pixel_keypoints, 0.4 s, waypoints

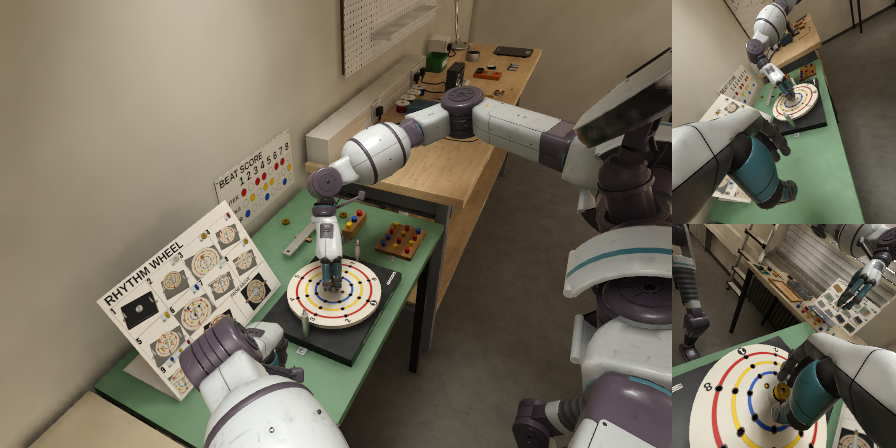R -7 141 1189, 4 80 59, -4 60 -80, 36, tips 21 30 153, 33 86 154, 9 86 155. L -120 285 812, 2 80 60, -5 60 -80, 42, tips 22 -27 153, 34 -89 154, 9 -89 154. Base. Camera 923, -4 -80 -60

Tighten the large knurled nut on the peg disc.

R494526500497567500496588500t500501500i500500500 L427666500t500500500i500500500m500499500 B500500500
